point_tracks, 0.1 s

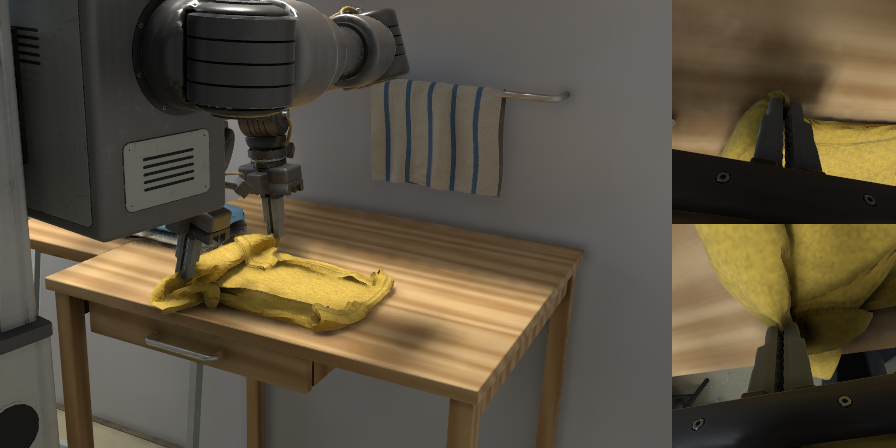R -238 71 1320, -21 89 41, 80 40 -44, 3. L -109 11 1515, 8 96 26, 83 8 -56, 5. Base. Camera 524, 3 -95 -31
0: (195.4, 199.4, 1.270)
1: (179.0, 264.6, 1.325)
2: (189.8, 270.8, 1.314)
10: (268.0, 164.3, 1.484)
11: (280.2, 229.8, 1.508)
12: (269.5, 228.7, 1.522)
base: (0.000, 0.000, 0.000)

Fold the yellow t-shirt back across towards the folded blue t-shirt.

0: (200.5, 204.0, 1.266)
1: (185.9, 270.3, 1.319)
2: (195.1, 275.5, 1.310)
10: (276.1, 168.7, 1.477)
11: (286.4, 234.6, 1.503)
12: (274.7, 232.8, 1.517)
